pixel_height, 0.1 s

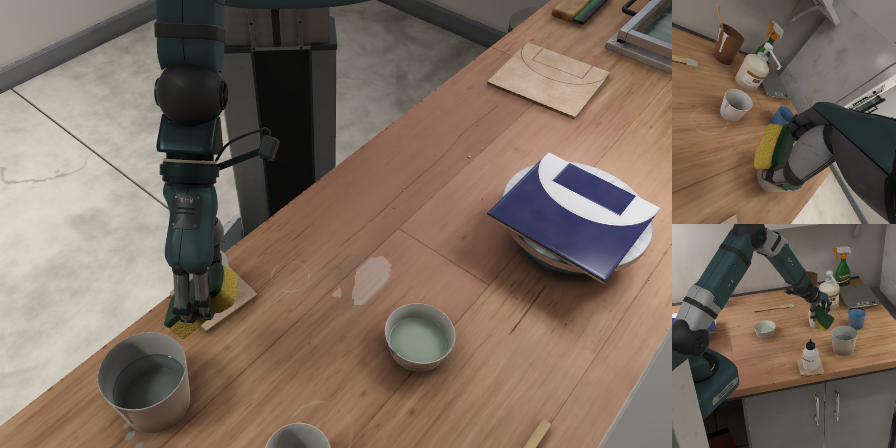R -153 616 440, 1 100 -8, -10 -8 -99, 46, tips 16 14 125, 21 74 126, 4 75 126. Camera 798, 0 74 67, 100 0 0

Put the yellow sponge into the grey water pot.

R187300186501516490484t499506500i500497500m500497499
